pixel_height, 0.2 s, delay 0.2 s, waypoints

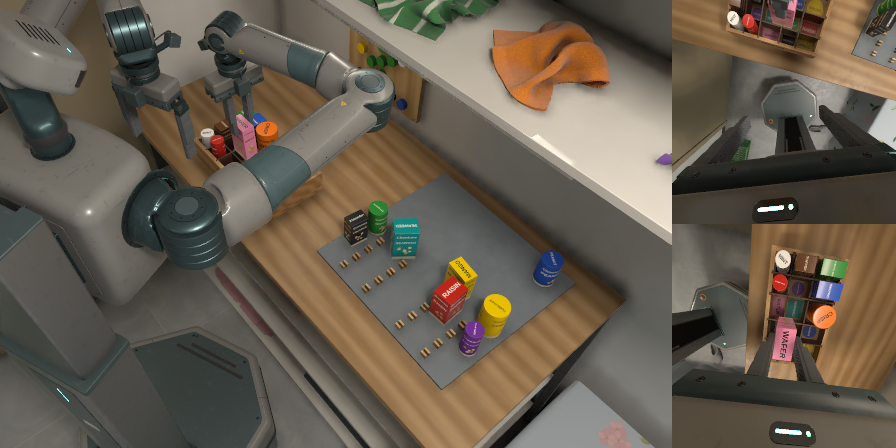R -226 963 1063, 0 100 0, 77 0 64, 33. L -356 838 881, 0 100 0, 89 0 -46, 128. Base. Camera 1177, 0 79 62, 100 0 0

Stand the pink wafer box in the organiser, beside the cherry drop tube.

R222120215500499501498 L162139339500500500500 B500500500
